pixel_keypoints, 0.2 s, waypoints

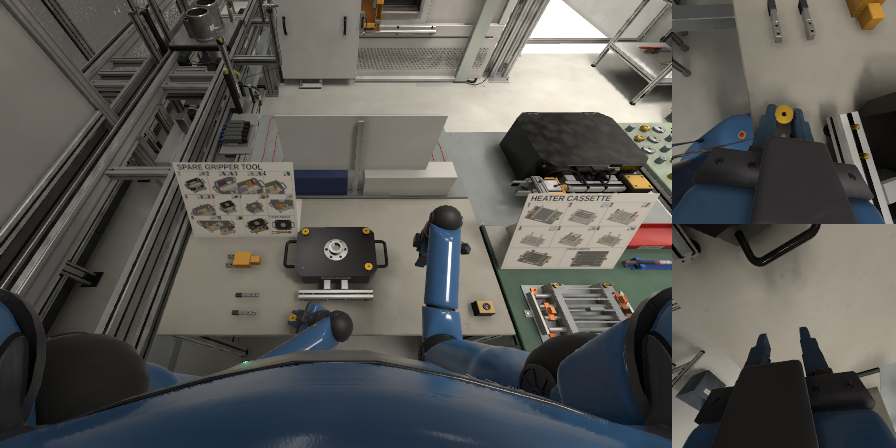R 278 107 838, 0 53 85, 25 -82 51, 44. L -135 311 839, -64 19 74, 34 -80 50, 25. Base. Head 0 58. Camera 906, 0 -53 -85

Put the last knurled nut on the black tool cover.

R595521499582560499584535499 L479646507460634503456647511 B500500500 E503503
